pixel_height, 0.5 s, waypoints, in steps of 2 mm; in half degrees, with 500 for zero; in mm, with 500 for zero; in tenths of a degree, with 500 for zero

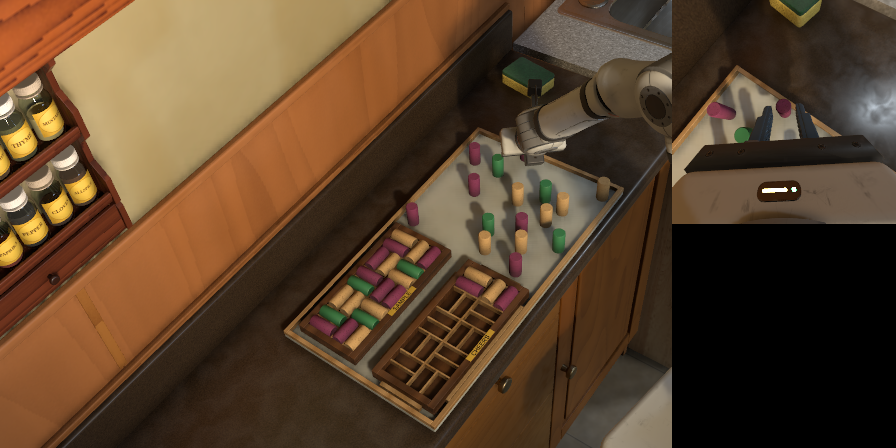R 196 1213 1233, 0 78 62, 100 0 0, 33. Base. Camera 2174, -11 74 66, 99 14 0

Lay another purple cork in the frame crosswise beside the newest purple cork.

R526146480500500500483 B500500500
